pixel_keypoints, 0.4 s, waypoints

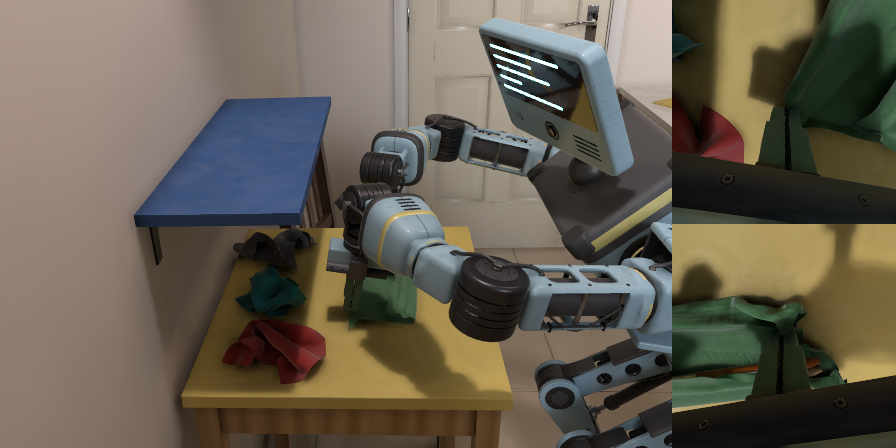R 99 80 1399, 4 90 43, 7 -43 90, 2. L 28 148 1237, -14 89 44, 99 15 1, 2. Base. Camera 715, -5 -90 -44

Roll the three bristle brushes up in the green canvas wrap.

R540460496540542495540533499 L528520493525605494511602494 B500500500
